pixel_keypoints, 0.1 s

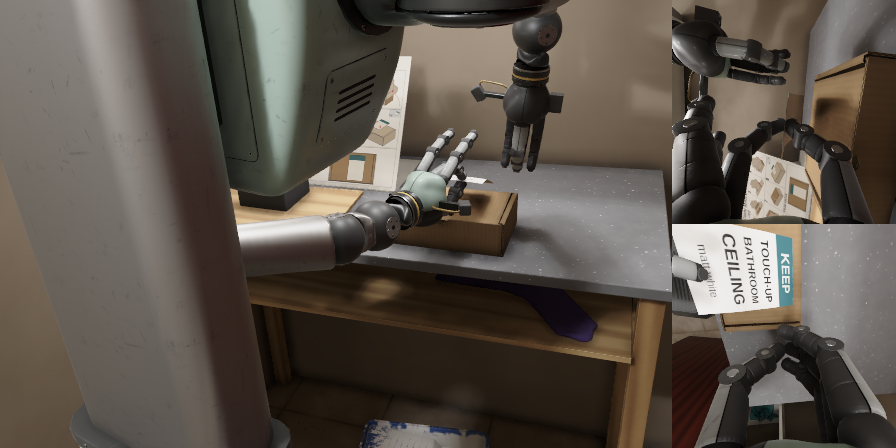R 326 -112 1157, 2 85 52, 37 -49 79, 0, tips 0 -7 144, 23 2 146, 0 8 147, -23 2 146. L 215 -77 1130, 67 -34 66, 7 91 40, 0, tips 0 9 144, 23 -82 144, 0 -4 147, -23 -79 145. Base. Camera 594, -9 -89 -45

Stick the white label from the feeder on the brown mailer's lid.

R667313521660412517663403520t500502499i500499500m500498500r500499500 L579469510618446510618430511t500493497i500500500m500513494r500500500 B500500500
